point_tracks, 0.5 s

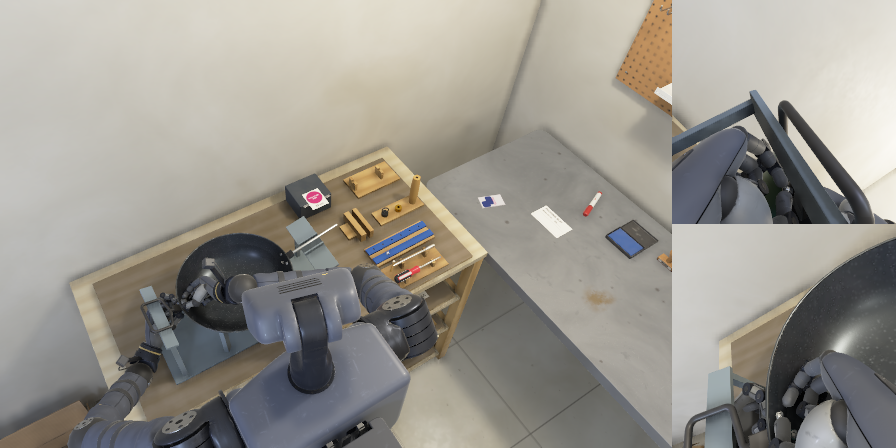R -411 209 1485, -82 55 15, -14 -46 88, 4, tips 17 33 106, 18 61 107, 6 44 74, -10 40 66, -21 39 59. L -414 207 1485, 82 -57 2, 52 75 -40, 0, tips 17 -36 105, 19 -55 107, 7 -44 65, -10 -43 57, -22 -41 52. Base. Camera 1478, 2 -62 -78
0: (216.3, 277.2, 1.467)
1: (180.4, 303.9, 1.475)
2: (181.3, 298.7, 1.495)
3: (0.017, 0.033, 0.106)
4: (0.018, 0.061, 0.107)
5: (0.006, 0.044, 0.074)
6: (-0.010, 0.040, 0.066)
7: (-0.021, 0.039, 0.059)
10: (142.4, 326.1, 1.483)
11: (181.4, 303.6, 1.481)
12: (178.3, 297.6, 1.489)
13: (0.017, -0.036, 0.105)
14: (0.019, -0.055, 0.107)
15: (0.007, -0.044, 0.065)
16: (-0.010, -0.043, 0.057)
17: (-0.022, -0.041, 0.052)
base: (0.000, 0.000, 0.000)

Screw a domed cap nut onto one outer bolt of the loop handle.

0: (216.2, 277.2, 1.467)
1: (180.3, 303.9, 1.474)
2: (181.2, 298.7, 1.495)
3: (0.018, 0.033, 0.106)
4: (0.018, 0.060, 0.108)
5: (0.006, 0.044, 0.075)
7: (-0.021, 0.040, 0.059)
10: (142.7, 326.0, 1.482)
11: (182.0, 304.2, 1.480)
12: (178.1, 296.6, 1.490)
13: (0.018, -0.031, 0.106)
14: (0.019, -0.058, 0.107)
17: (-0.022, -0.041, 0.053)
